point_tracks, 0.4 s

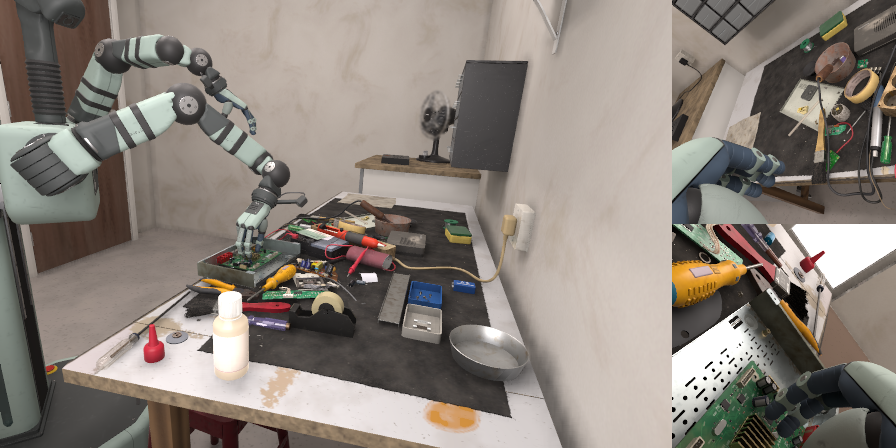R -202 64 880, -13 95 28, -41 20 -89, 30, tips 13 19 104, 21 61 105, 5 60 106, -9 36 47. L -292 -274 1070, -6 96 27, -87 8 -48, 81, tips 13 10 103, 18 -89 104, 3 -89 105, -11 -90 102. Camera 343, 6 -96 -27
0: (254.8, 201.2, 0.847)
1: (257.5, 246.7, 0.902)
2: (244.9, 252.2, 0.858)
3: (0.013, 0.019, 0.104)
4: (0.021, 0.061, 0.105)
5: (0.005, 0.060, 0.106)
6: (-0.009, 0.036, 0.047)
10: (235.2, 86.3, 1.038)
11: (218.2, 129.0, 1.046)
12: (252.6, 130.4, 1.095)
13: (0.013, 0.010, 0.103)
14: (0.018, -0.089, 0.104)
15: (0.003, -0.089, 0.105)
16: (-0.011, -0.090, 0.102)

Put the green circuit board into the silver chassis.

0: (252.7, 179.7, 0.833)
1: (257.9, 226.3, 0.897)
2: (240.0, 232.7, 0.835)
3: (0.013, 0.008, 0.104)
4: (0.020, 0.070, 0.105)
5: (0.005, 0.070, 0.106)
6: (-0.009, 0.034, 0.054)
10: (235.1, 86.3, 1.038)
11: (218.1, 128.9, 1.046)
12: (252.5, 130.4, 1.095)
